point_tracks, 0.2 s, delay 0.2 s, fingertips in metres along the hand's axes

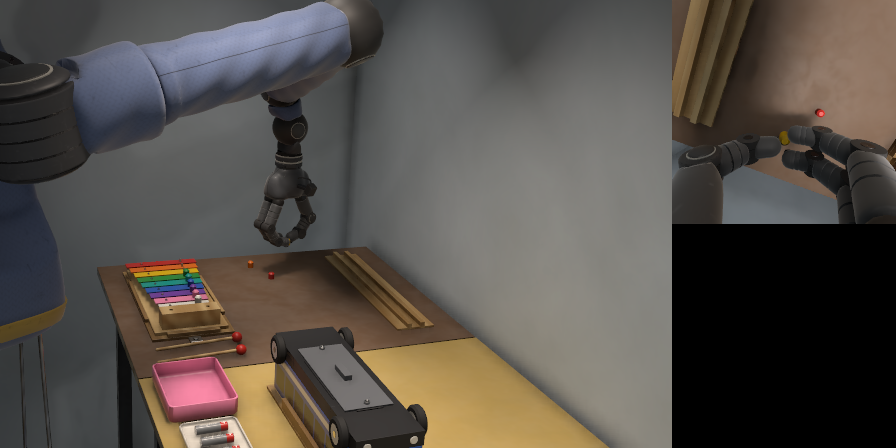R -114 41 1987, -6 95 31, -75 16 -64, 3, tips 0 -15 158, 15 13 160, -15 9 159. Base. Camera 719, 6 -95 -31
0: (286.6, 190.2, 1.949)
1: (288.5, 240.5, 1.994)
2: (280.4, 242.3, 1.979)
3 thumb: (0.000, -0.015, 0.158)
4 index: (0.015, 0.013, 0.160)
5 middle: (-0.015, 0.009, 0.159)
base: (0.000, 0.000, 0.000)

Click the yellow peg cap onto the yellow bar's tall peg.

0: (241.4, 189.3, 1.894)
1: (243.6, 241.4, 1.936)
2: (236.1, 242.9, 1.924)
3 thumb: (0.000, -0.013, 0.157)
4 index: (0.015, 0.010, 0.158)
5 middle: (-0.015, 0.009, 0.158)
